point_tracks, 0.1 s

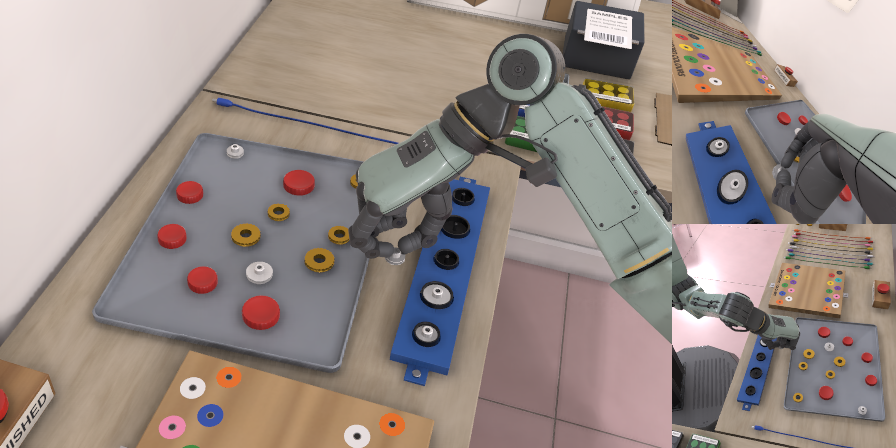R 68 33 894, -6 72 69, -97 12 -21, 0, tips 22 43 129, 25 67 131, 8 54 76, -13 52 68. Camera 681, 5 -72 -69
0: (404.9, 174.1, 0.811)
1: (400.0, 249.8, 0.896)
2: (384.1, 251.9, 0.891)
3: (0.022, 0.043, 0.129)
4: (0.025, 0.067, 0.131)
5: (0.008, 0.054, 0.076)
6: (-0.013, 0.052, 0.068)

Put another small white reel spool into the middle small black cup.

0: (440.4, 169.6, 0.824)
1: (433.4, 244.7, 0.909)
2: (417.9, 246.9, 0.904)
3: (0.022, 0.049, 0.126)
4: (0.026, 0.061, 0.128)
6: (-0.013, 0.051, 0.068)
